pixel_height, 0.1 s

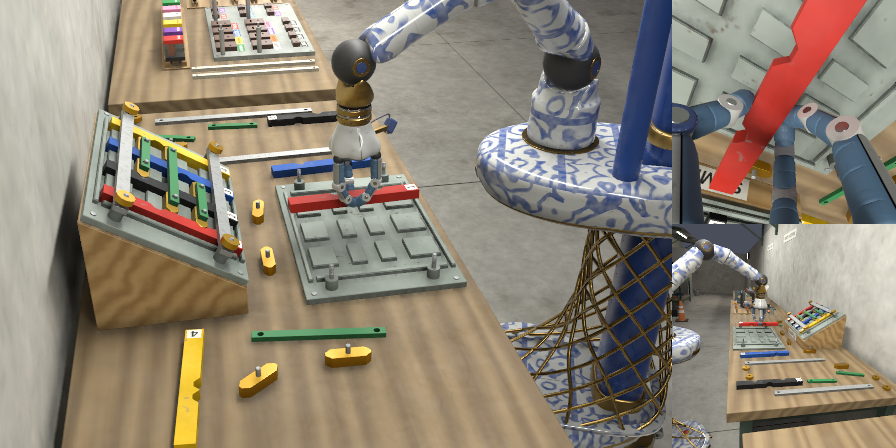R 33 692 1272, 2 100 -4, 23 -4 -97, 15, tips 0 -34 146, 5 3 146, -5 3 146. Base. Camera 784, 0 51 86, 100 0 0

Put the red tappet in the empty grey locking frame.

R365208094500502500511t500526489i471483474m529483474
